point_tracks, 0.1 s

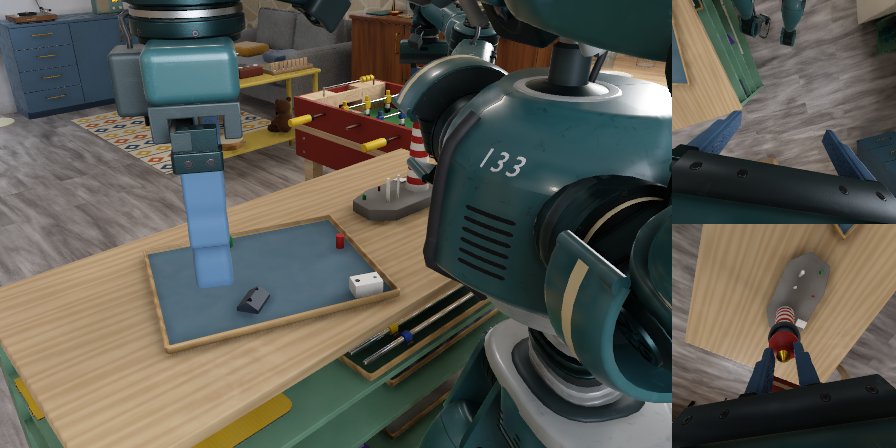R 208 -317 1385, 2 90 44, -99 -5 16, 27. L -83 -2 383, 1 89 45, 20 44 -87, 110. Base. Camera 622, -1 -89 -45
0: (423.6, 40.2, 1.331)
1: (431.0, 91.9, 1.381)
2: (411.6, 91.6, 1.388)
10: (188.7, 32.1, 0.329)
11: (212.5, 269.4, 0.326)
12: (209.8, 182.6, 0.440)
base: (0.000, 0.000, 0.000)

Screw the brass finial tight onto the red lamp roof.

0: (423.7, 40.2, 1.332)
1: (430.0, 90.9, 1.391)
2: (412.5, 92.7, 1.378)
